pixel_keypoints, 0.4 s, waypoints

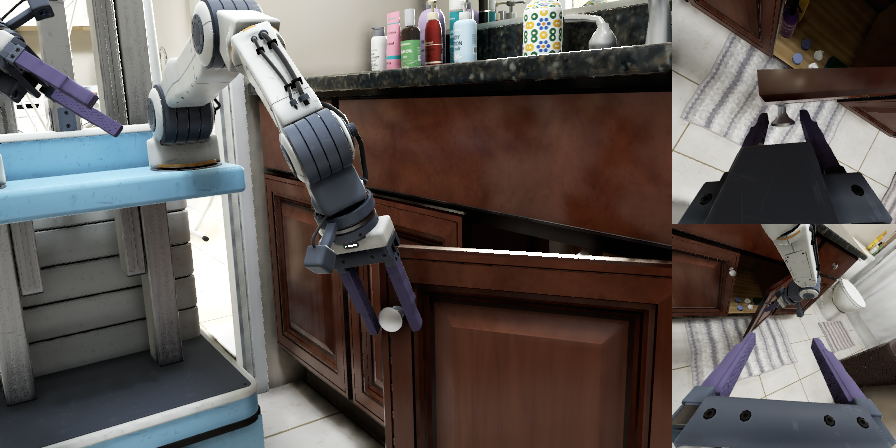R -285 -134 748, 85 51 -10, 2 -22 -98, 80. L 70 120 766, 37 84 41, 88 -17 -45, 45. Camera 797, -5 -98 -21

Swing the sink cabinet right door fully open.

R184261500 L516516484577634484525643486
